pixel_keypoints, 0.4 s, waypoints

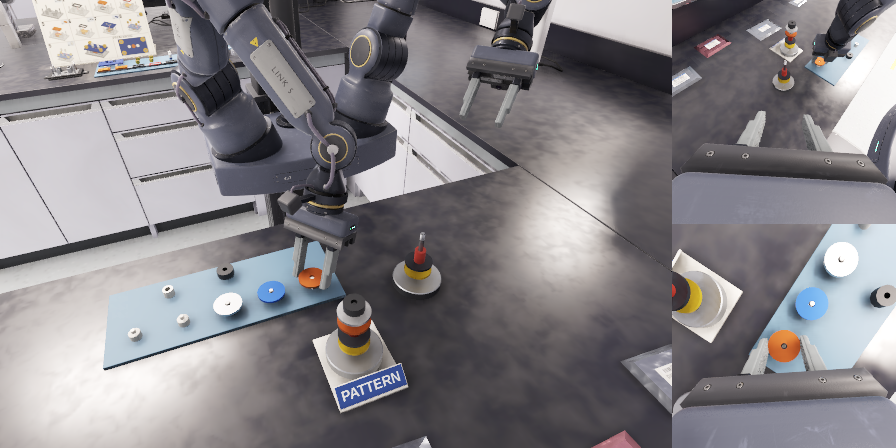R -41 87 685, -17 92 34, -85 -31 42, 45. L 262 -195 724, -39 92 -6, -83 -33 45, 53. Base. Camera 528, -3 -78 -63

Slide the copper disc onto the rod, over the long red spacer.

R505430446507545451478527448 L668248500624331500665343500 B500500500
